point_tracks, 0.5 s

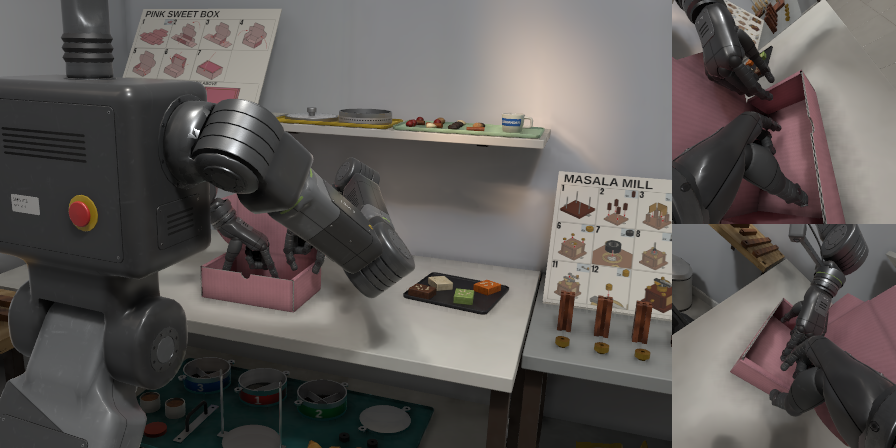R -66 89 1421, -3 96 27, -93 -12 34, 20, tips 16 22 124, 15 71 125, 7 44 71, -10 41 62, -22 40 56. L -186 120 1466, -2 96 27, -100 -2 0, 72, tips 15 12 123, 15 -106 124, 6 -44 74, -10 -40 66, -22 -39 59. Base. Camera 536, 2 -97 -26
0: (304.7, 210.2, 1.389)
1: (312.6, 266.4, 1.415)
2: (295.1, 263.7, 1.428)
3: (0.016, 0.022, 0.124)
4: (0.015, 0.071, 0.125)
5: (0.007, 0.044, 0.071)
6: (-0.010, 0.041, 0.062)
7: (-0.022, 0.040, 0.056)
10: (248.8, 225.2, 1.433)
11: (228.5, 277.5, 1.466)
12: (270.6, 278.5, 1.466)
13: (0.015, 0.012, 0.123)
14: (0.015, -0.106, 0.124)
15: (0.006, -0.044, 0.074)
16: (-0.010, -0.040, 0.066)
17: (-0.022, -0.039, 0.059)
base: (0.000, 0.000, 0.000)

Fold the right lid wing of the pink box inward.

0: (355.3, 203.4, 1.352)
1: (346.0, 259.9, 1.386)
2: (328.8, 251.2, 1.400)
3: (0.015, 0.021, 0.124)
4: (0.016, 0.072, 0.125)
5: (0.007, 0.044, 0.074)
6: (-0.010, 0.040, 0.065)
7: (-0.022, 0.040, 0.058)
10: (249.6, 224.7, 1.435)
11: (228.5, 278.2, 1.459)
12: (270.9, 277.2, 1.474)
13: (0.016, 0.012, 0.123)
17: (-0.021, -0.039, 0.059)
